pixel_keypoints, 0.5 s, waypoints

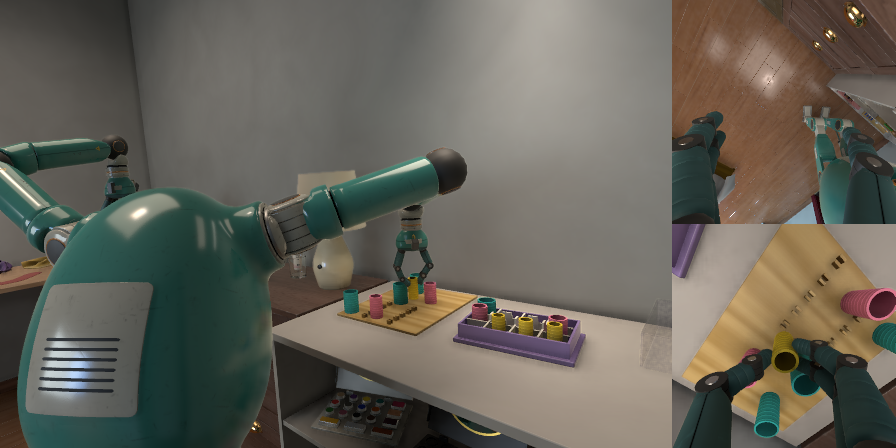R 222 161 1133, 6 99 12, -100 5 2, 19, tips 0 -19 145, 12 17 146, -12 17 146. L -633 8 1183, 7 99 12, 98 -5 -18, 126, tips 0 75 145, 12 -74 147, -12 -74 147. Base. Camera 404, -7 -99 -12

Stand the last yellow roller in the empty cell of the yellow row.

R603501381608570382599571384t500515494i500489496m500490496 L284443499 B500500500
